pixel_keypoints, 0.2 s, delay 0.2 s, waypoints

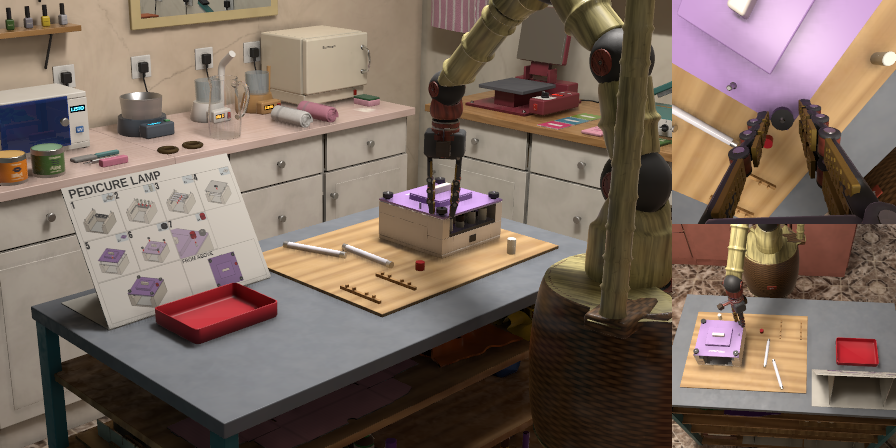R 249 -44 2375, 0 95 32, 98 7 -20, 35. Base. Camera 844, 0 -95 -31

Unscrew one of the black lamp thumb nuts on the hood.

R607395500599465508611475492 B501501500
